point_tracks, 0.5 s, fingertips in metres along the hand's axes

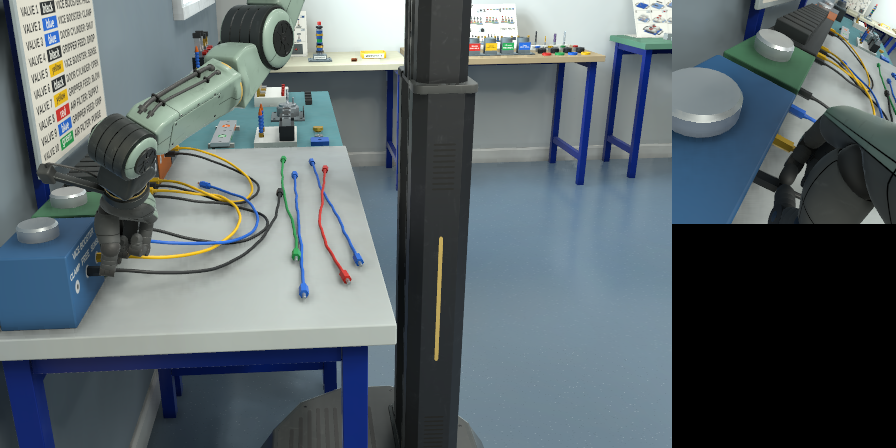R -351 77 1125, -19 94 27, -6 -28 96, 0, tips 22 45 128, 25 65 131, 8 53 85, -13 49 75. Base. Camera 1357, -1 -94 -35
0: (119.2, 199.2, 1.093)
1: (109.0, 274.5, 1.115)
2: (112.1, 270.1, 1.134)
3 thumb: (0.022, 0.045, 0.128)
4 index: (0.025, 0.065, 0.131)
5 middle: (0.008, 0.053, 0.085)
6 ring: (-0.013, 0.049, 0.075)
base: (0.000, 0.000, 0.000)

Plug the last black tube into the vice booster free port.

0: (121.2, 200.1, 1.092)
1: (111.2, 275.6, 1.114)
2: (114.3, 271.1, 1.133)
3 thumb: (0.023, 0.053, 0.124)
4 index: (0.027, 0.056, 0.126)
5 middle: (0.009, 0.053, 0.082)
6 ring: (-0.014, 0.050, 0.074)
base: (0.000, 0.000, -0.001)
